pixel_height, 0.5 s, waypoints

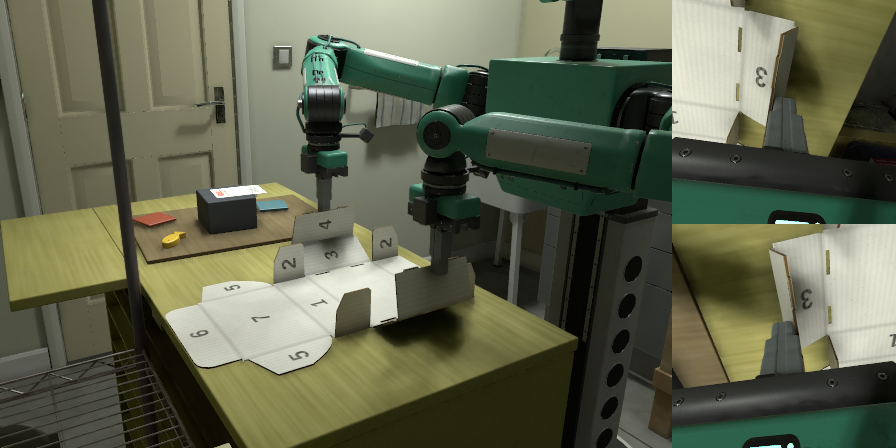R -25 347 1148, 0 100 -1, 50 0 -87, 0. L 158 348 835, 0 100 0, 51 0 -86, 0. Base. Camera 463, 0 32 95, 100 0 0

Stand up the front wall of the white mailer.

R312194130500500500501 L461268129500500500500 B500500500
